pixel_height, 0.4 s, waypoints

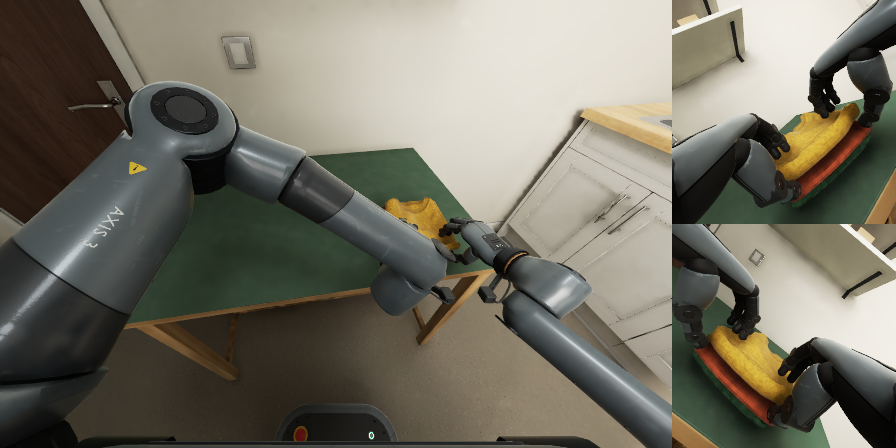R 292 448 363, -14 85 50, -21 -52 83, 43, tips 17 17 123, 26 76 124, 6 77 124, -15 76 121. L 168 445 359, 14 85 50, -21 52 -83, 43, tips 17 -17 124, 26 -76 125, 6 -76 125, -15 -77 121. Base. Head 0 46. Camera 520, 0 72 70, 100 0 0

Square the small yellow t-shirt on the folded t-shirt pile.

R450245072500501500499t500500500i500500500m500500500r500500500 L402245076501500499499t500501500i500500500m500500500r500500500 B500500500 E499500
